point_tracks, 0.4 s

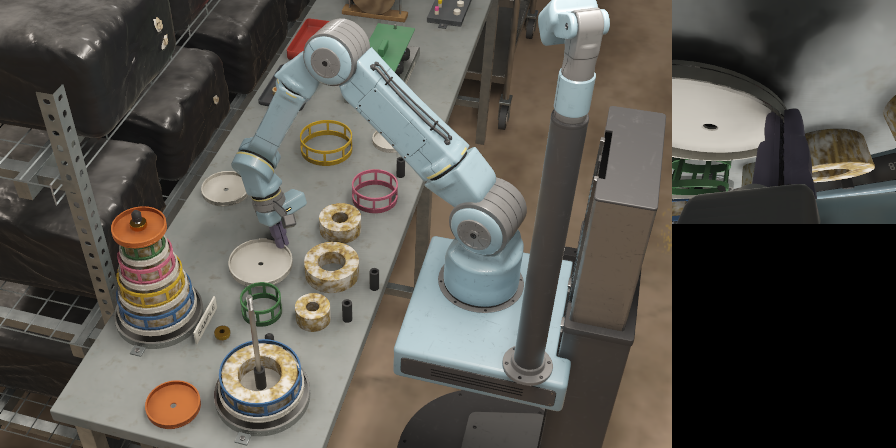R -116 36 1971, 24 85 47, 74 -47 48, 1. Base. Camera 1382, -3 -74 -68
0: (265.0, 191.2, 1.914)
1: (276.6, 242.6, 1.966)
2: (284.2, 237.8, 1.976)
base: (0.000, 0.000, 0.000)

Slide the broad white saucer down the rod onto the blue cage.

0: (262.2, 168.7, 1.839)
1: (274.5, 222.6, 1.890)
2: (282.1, 218.0, 1.900)
